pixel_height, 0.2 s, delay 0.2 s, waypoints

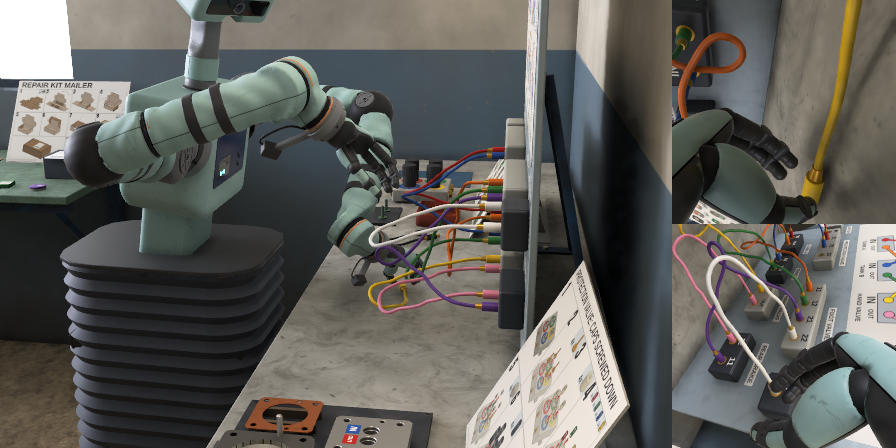R 61 312 1266, 53 79 -31, 51 0 86, 27, tips 13 19 105, 18 59 105, 3 59 105. L 129 633 1764, 6 79 61, -99 12 -6, 26, tips 13 -20 105, 18 -59 106, 4 -59 105. Base. Camera 659, 0 28 96, 100 2 0

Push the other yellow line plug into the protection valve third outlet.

R381186346501499500499t500500500i500500500m500501500 L402286012500500501501t500500500i500500500m500500501 B500501500
